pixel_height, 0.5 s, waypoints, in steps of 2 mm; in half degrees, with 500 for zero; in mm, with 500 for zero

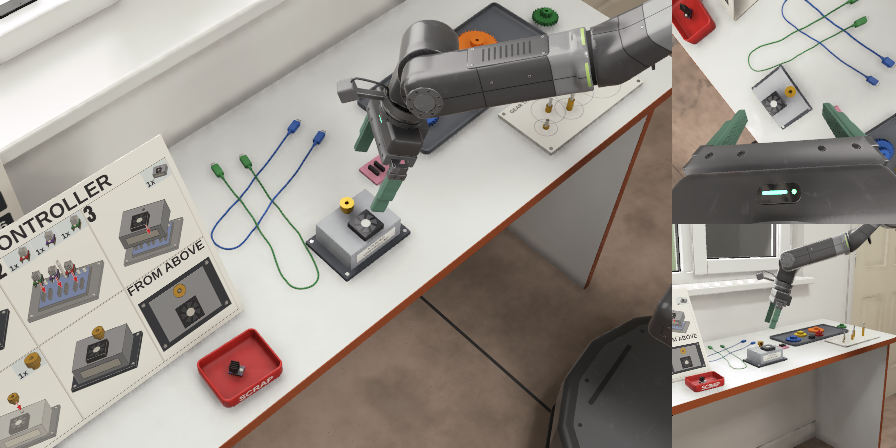R 49 1099 917, -31 94 -10, -18 4 98, 110. Camera 1980, 0 80 60, 100 0 0

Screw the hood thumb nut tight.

R412160458480500561501
